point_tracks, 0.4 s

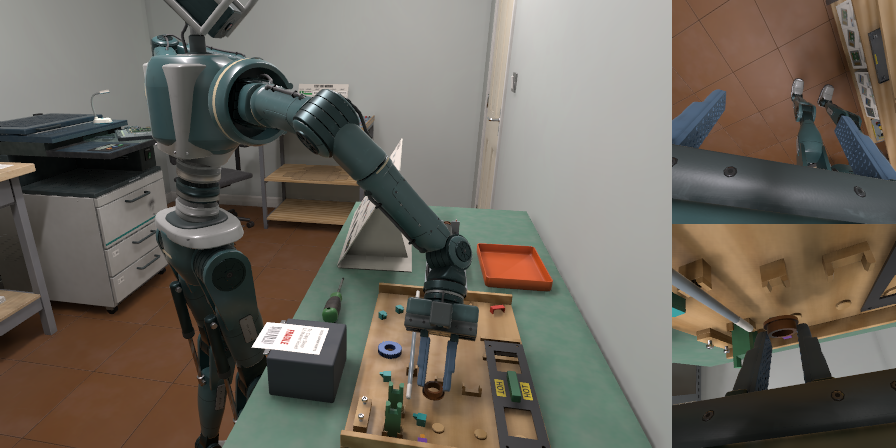R 151 241 714, -20 91 -37, 96 9 -28, 27. L -265 -332 1632, 1 94 35, 62 27 -73, 110. Base. Camera 532, -1 -94 -35
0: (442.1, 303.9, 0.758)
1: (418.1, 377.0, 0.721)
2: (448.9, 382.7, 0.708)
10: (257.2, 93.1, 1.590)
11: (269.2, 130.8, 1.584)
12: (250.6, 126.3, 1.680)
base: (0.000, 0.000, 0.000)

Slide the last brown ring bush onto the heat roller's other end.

0: (446.4, 286.6, 0.750)
1: (430.4, 359.8, 0.747)
2: (443.0, 362.5, 0.741)
10: (257.3, 93.1, 1.589)
11: (269.2, 130.8, 1.584)
12: (250.6, 126.3, 1.679)
